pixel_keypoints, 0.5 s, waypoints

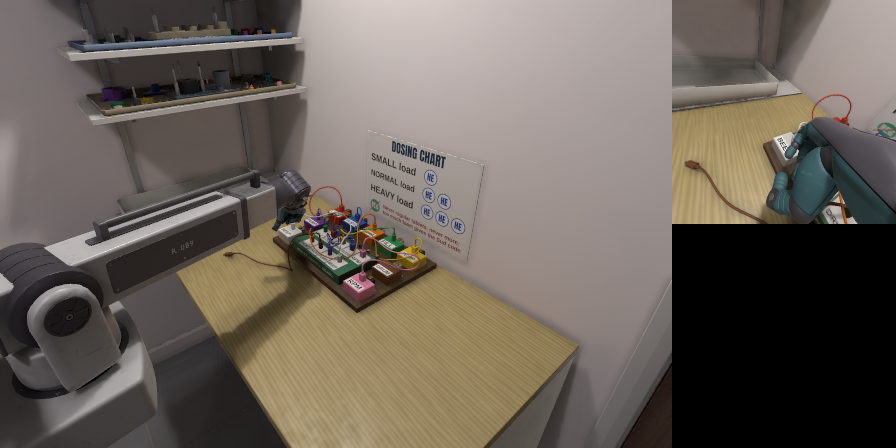R -177 6 1150, -40 78 49, 21 -44 87, 7, tips 17 29 104, 18 67 105, 6 36 87, -9 31 79, -18 32 70. Base. Camera 693, -3 -87 -49

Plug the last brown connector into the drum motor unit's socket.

R408486549398532550402525548t500500500i500499500m500500500r500500500l501500500 B500500500
